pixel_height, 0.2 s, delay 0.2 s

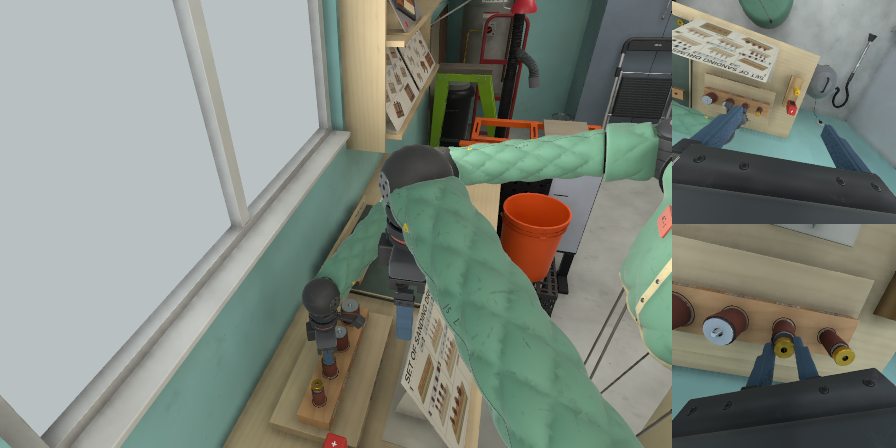R -79 910 680, 0 100 0, 10 0 -100, 27. L 80 476 446, 0 100 0, -26 0 -97, 110. Base. Camera 1058, -4 59 81, 100 6 0

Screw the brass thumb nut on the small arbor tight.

R327353148500575500473 B500500500
